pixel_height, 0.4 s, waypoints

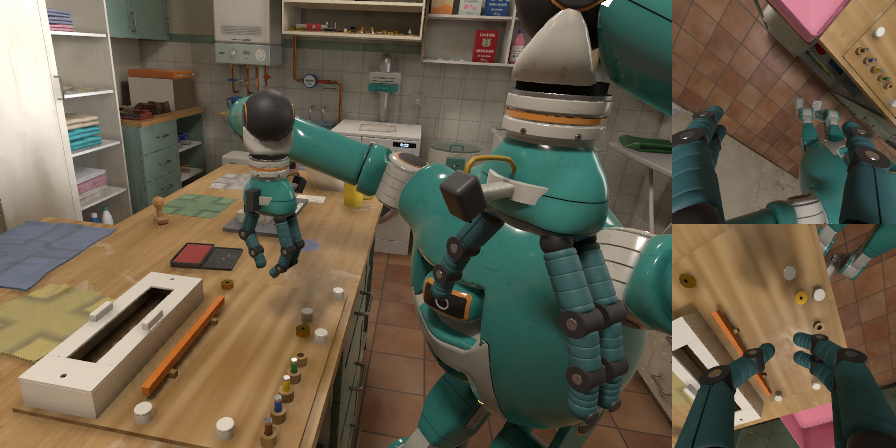R -92 324 646, 0 100 1, 85 1 -52, 20, tips 0 -19 145, 12 18 147, -12 18 147. L 140 193 288, 0 100 0, -46 0 89, 126, tips 0 75 145, 12 -74 147, -12 -74 147. Base. Camera 485, 2 36 93, 100 -5 0

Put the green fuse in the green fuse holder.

R293310128499461500499t500500500i500500500m500500500 L506328292500500500500 B500500500
